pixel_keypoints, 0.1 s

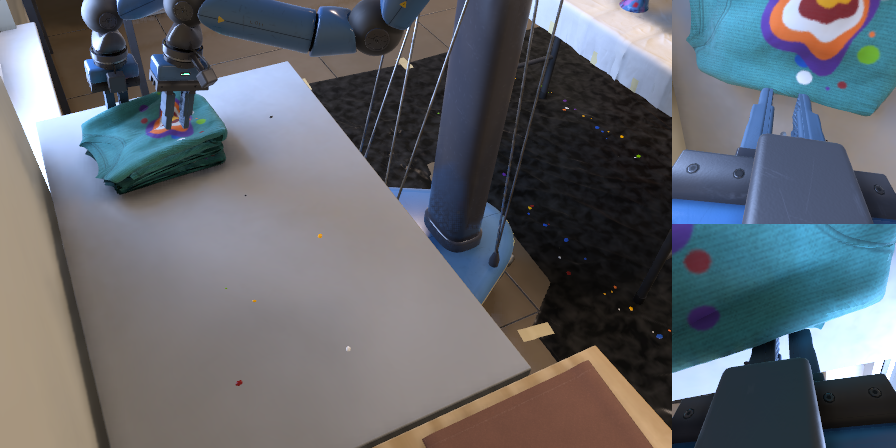R -457 -231 1343, -9 73 67, -89 25 -39, 14. L -300 -195 1195, -23 77 59, 85 -13 51, 22. Base. Camera 832, 0 -71 -71

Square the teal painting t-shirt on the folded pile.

R276258500 L340268488343355487325356490 B500500500
